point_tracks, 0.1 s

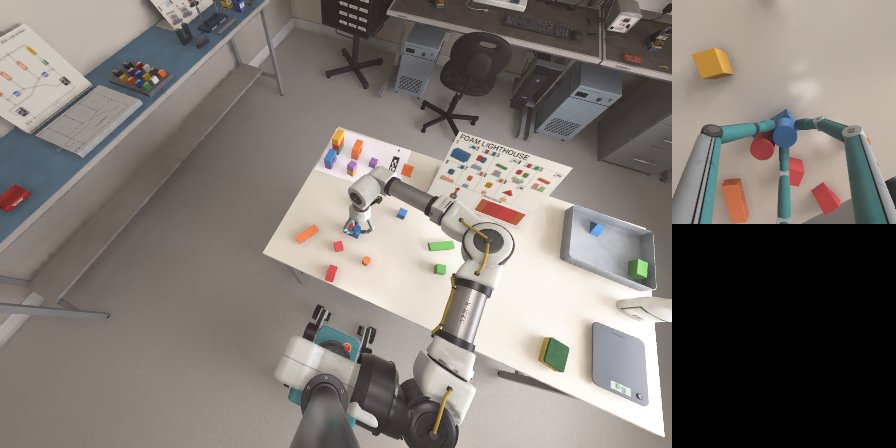R 87 20 1010, 1 41 91, 1 91 -41, 32, tips 0 -21 199, 20 12 200, -20 12 200. Camera 988, 0 -42 -91
0: (358.1, 215.1, 0.901)
1: (355.5, 222.1, 1.021)
2: (356.1, 233.6, 0.999)
3: (0.000, -0.021, 0.199)
4: (0.020, 0.012, 0.200)
5: (-0.020, 0.012, 0.200)

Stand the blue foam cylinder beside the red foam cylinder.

0: (358.1, 215.1, 0.901)
1: (355.5, 221.6, 1.022)
2: (356.1, 234.1, 0.998)
3: (0.000, -0.024, 0.199)
4: (0.023, 0.013, 0.200)
5: (-0.022, 0.013, 0.199)
